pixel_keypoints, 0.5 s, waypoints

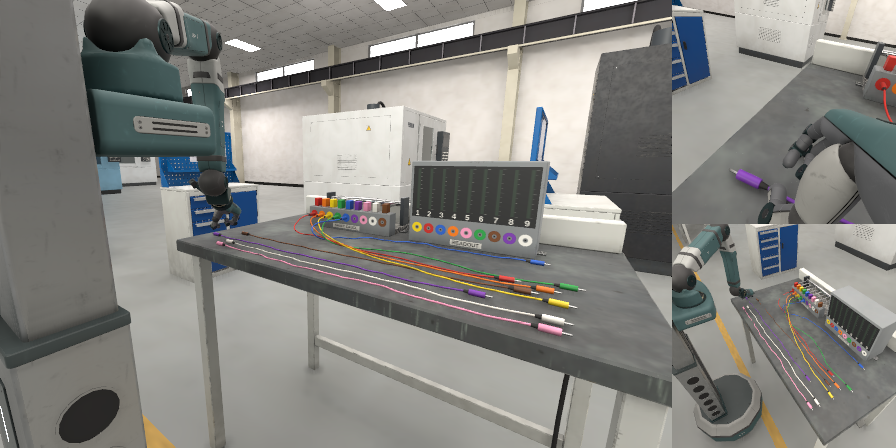R -388 14 1065, -46 76 45, 54 -17 83, 12, tips 17 28 106, 18 66 108, 6 43 74. Base. Camera 260, 0 -98 -20

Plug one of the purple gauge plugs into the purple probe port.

R393477528377519521387515529t500500500i500500500m500500500 B500500500
